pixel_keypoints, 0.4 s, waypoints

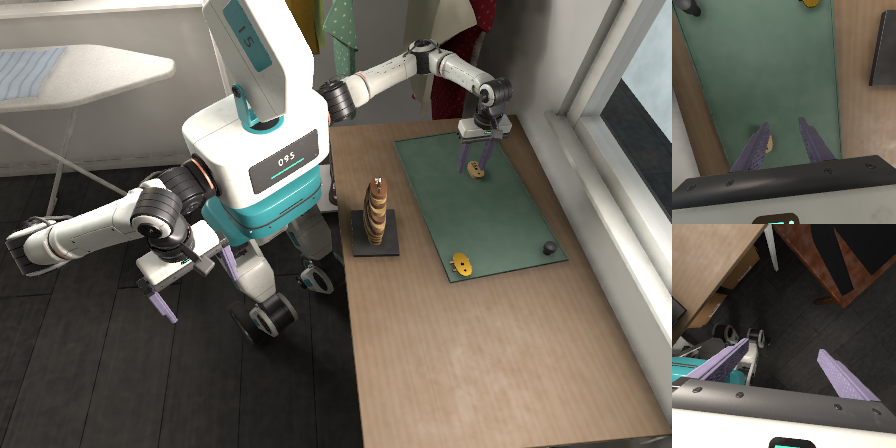R -261 136 868, 2 59 81, -75 54 -38, 128. L 394 -168 1291, 1 59 80, -99 14 -9, 54. Base. Camera 1866, -2 -59 -80

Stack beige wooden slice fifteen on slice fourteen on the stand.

R349554500398569500333637500 L649363581629409575650404575 B500500500
